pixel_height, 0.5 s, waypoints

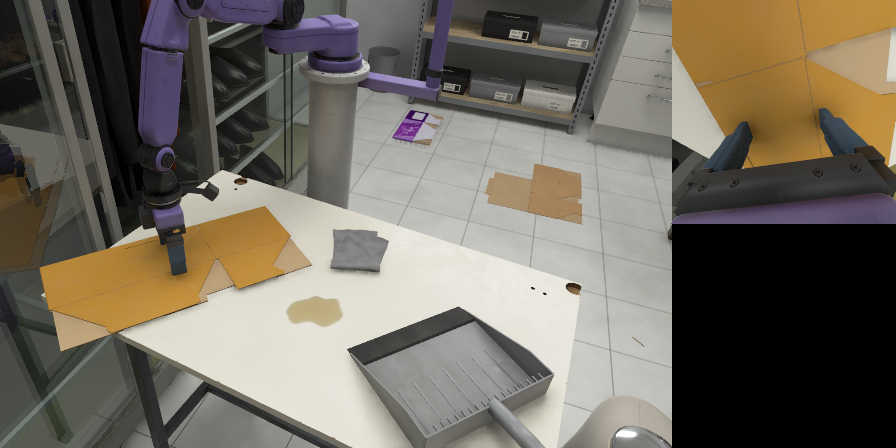R -292 658 805, 0 100 0, 45 0 -89, 94. Camera 677, 3 58 82, 100 -5 0

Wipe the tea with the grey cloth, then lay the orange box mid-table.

R166244014500501500500
